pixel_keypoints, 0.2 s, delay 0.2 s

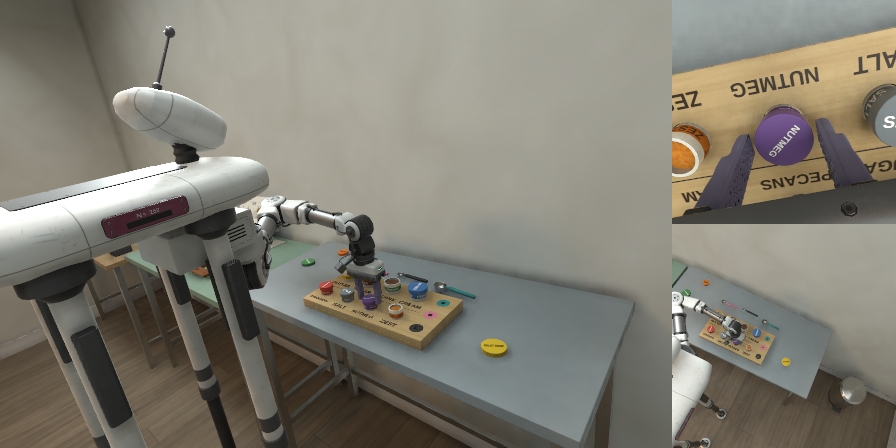R 101 221 1159, 16 94 30, -73 -9 68, 55. Base. Camera 649, -16 -94 -31

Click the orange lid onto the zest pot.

R527548499543607496521597501 B500500500
